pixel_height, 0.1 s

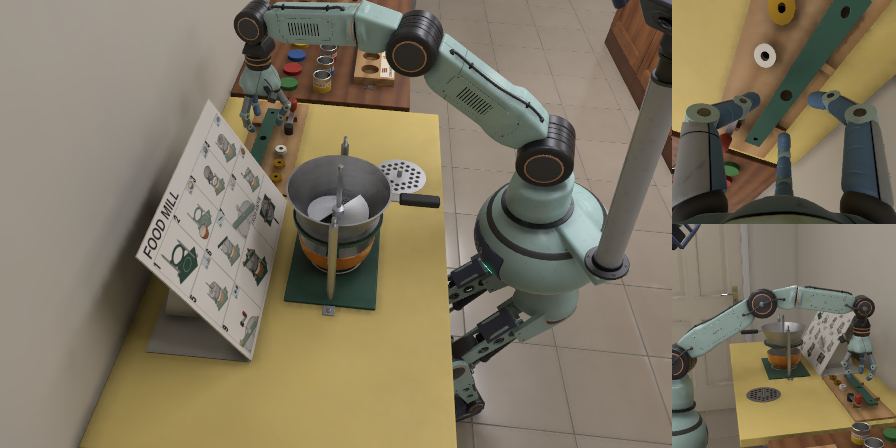R -152 799 1151, 0 100 0, -100 0 10, 62, tips 0 -39 147, 34 19 147, -34 20 146. Base. Camera 882, 3 71 70, 100 -4 0

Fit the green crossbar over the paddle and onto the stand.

R260124068500502501499t500499500i500500500m500500500 B500500500
